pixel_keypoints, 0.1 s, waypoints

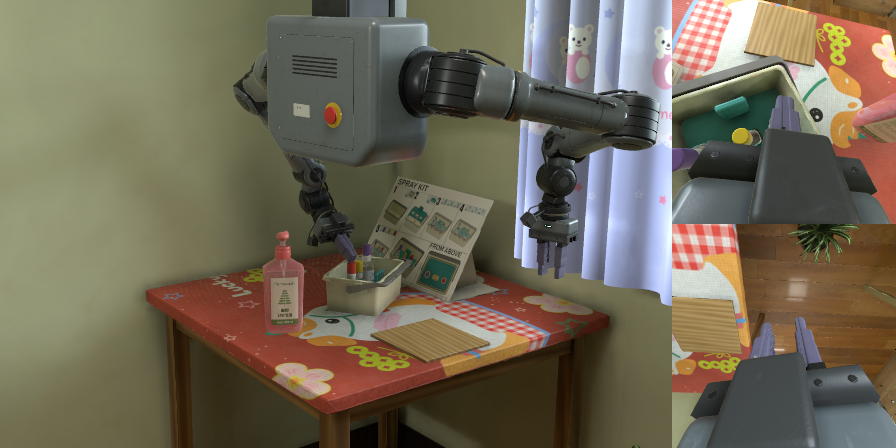R 479 104 2075, 0 97 24, 76 16 -64, 29. L 39 83 2439, 47 72 -51, -82 14 -56, 0. Base. Camera 815, 0 -97 -24

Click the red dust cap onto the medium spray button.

R715491500703566500722572500 L491502500509552499517550501 B500500500
